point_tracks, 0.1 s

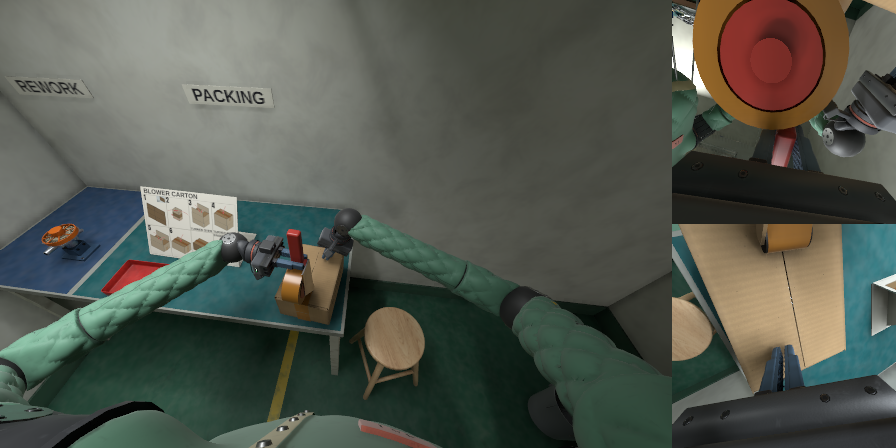R -35 117 891, -35 59 73, -91 -40 -11, 4. L -96 105 674, 97 18 -15, 23 -66 72, 22. Base. Head 5 46. Camera 876, 0 -69 -72
0: (337.1, 237.2, 0.803)
1: (328.5, 256.2, 0.892)
2: (322.4, 253.6, 0.890)
10: (260.3, 252.4, 0.692)
11: (302.8, 255.1, 0.690)
12: (297.8, 266.7, 0.659)
base: (0.000, 0.000, 0.000)
head: (0.082, 0.799)

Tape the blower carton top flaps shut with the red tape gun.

0: (345.2, 242.1, 0.801)
1: (330.6, 258.6, 0.888)
2: (326.0, 256.1, 0.883)
10: (267.8, 239.1, 0.728)
11: (307.0, 244.8, 0.719)
12: (304.9, 249.1, 0.703)
